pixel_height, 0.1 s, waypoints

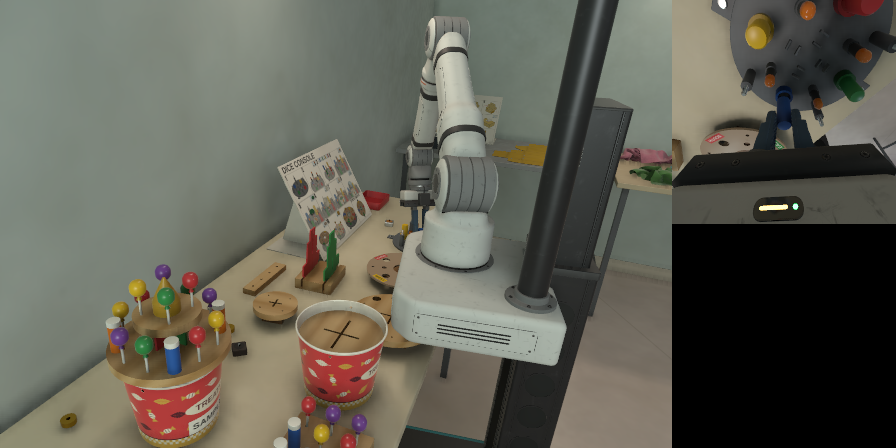R 278 569 1330, 6 96 -29, 98 -1 19, 19. Base. Camera 642, 1 39 92, 100 -4 0

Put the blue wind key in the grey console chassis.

R420229073500500500481 B500500501
